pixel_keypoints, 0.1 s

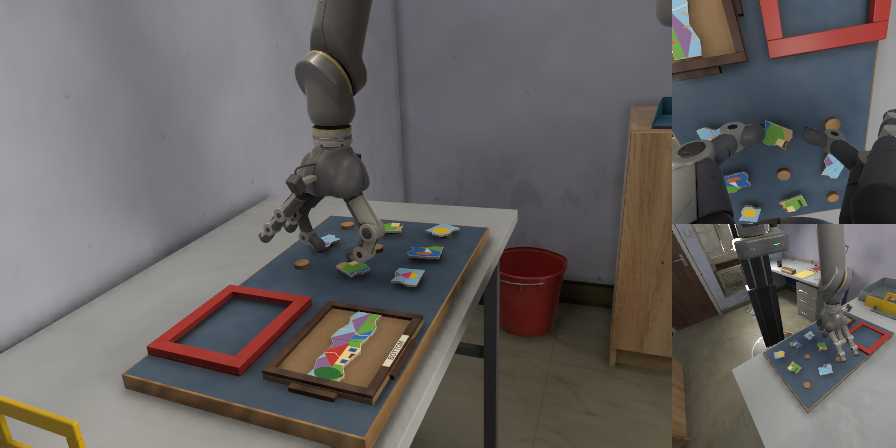R -2 47 894, 2 94 34, -79 -19 59, 45, tips 0 -35 158, 30 125 157, 0 33 160, -30 124 157. Base. Camera 1182, -9 -93 -35

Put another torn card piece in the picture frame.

R488423562506531559477516563t500500500m500500500r500501499 B500500500
